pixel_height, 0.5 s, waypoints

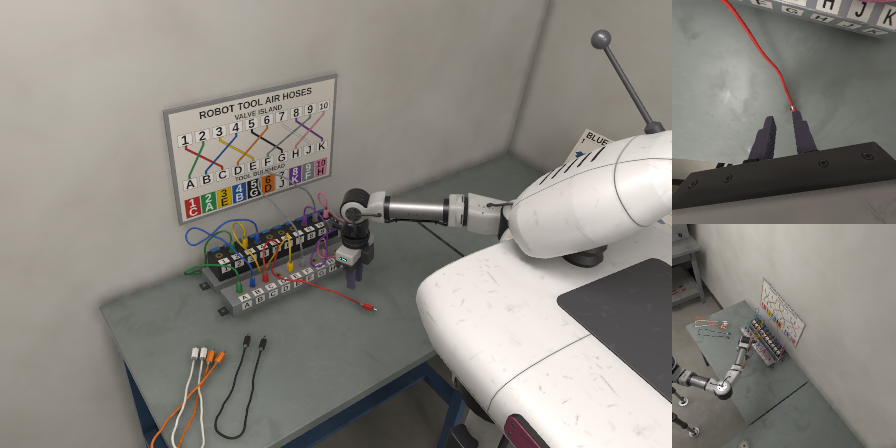R 101 931 1020, 6 100 -3, 51 -1 86, 24. Base. Camera 1025, 3 60 80, 100 -6 0

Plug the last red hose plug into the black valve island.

R364283083492494485500 B500500500
